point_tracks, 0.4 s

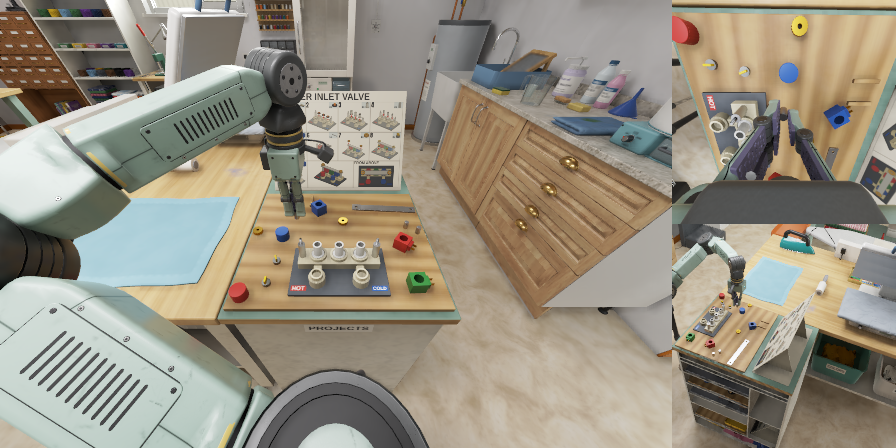R -91 -39 501, -1 72 69, 0 -69 72, 9. Base. Head 0 43. Camera 434, 0 -73 -68
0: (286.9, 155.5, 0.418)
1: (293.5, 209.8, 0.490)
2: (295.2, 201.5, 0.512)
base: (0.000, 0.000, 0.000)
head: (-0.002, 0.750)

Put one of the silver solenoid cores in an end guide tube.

0: (306.5, 169.9, 0.372)
1: (310.9, 227.6, 0.444)
2: (311.9, 218.2, 0.464)
head: (-0.003, 0.750)
